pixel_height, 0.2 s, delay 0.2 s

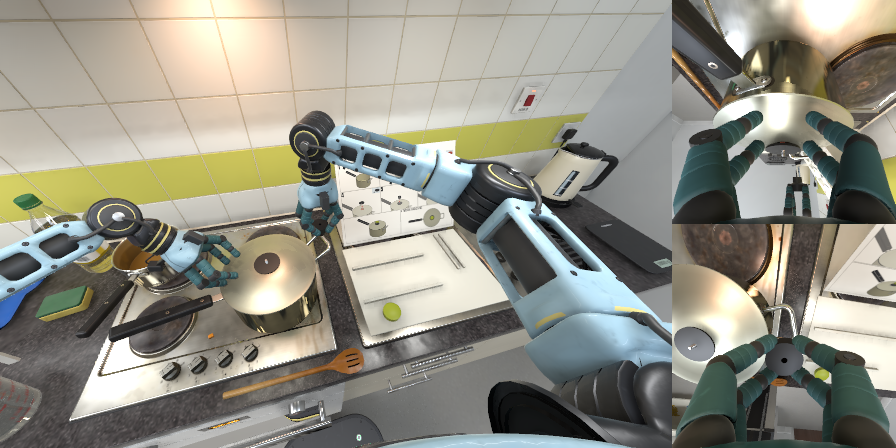R -38 388 385, 0 100 0, 92 0 38, 14, tips 20 -14 130, 19 16 130, -19 15 130, -19 -14 130. L -252 443 299, 56 82 13, -22 0 97, 44, tips 19 30 131, 19 -30 131, -19 -30 131, -19 30 131. Base. Camera 616, 0 71 71, 100 0 0

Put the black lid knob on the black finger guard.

R291235225500384500486t498523488i502465479m502467479r502531482 L227266173500500500501t500500500i500500500m500500500r500500500 B500500500
